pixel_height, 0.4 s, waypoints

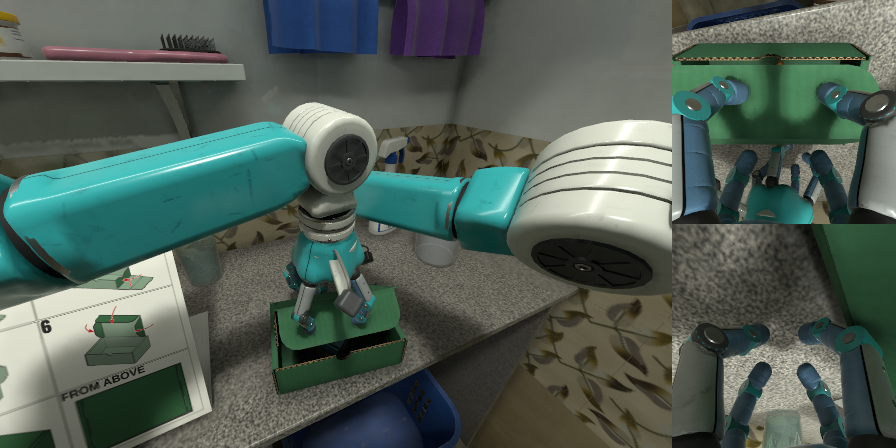R -56 354 381, -24 97 6, -84 -18 -51, 35, tips 0 -24 123, 24 0 124, 0 24 123, -24 0 124. L -11 267 247, -1 100 8, -52 6 -85, 70, tips 0 42 123, 43 0 123, 0 -42 123, -41 0 123. Base. Head -12 30. Camera 401, 0 50 87, 100 0 0

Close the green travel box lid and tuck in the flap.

R307281047500500500499t500500500i500500499m500500500r500500500 L327302132501500500499i494500500m500500500r501500500 B500500500
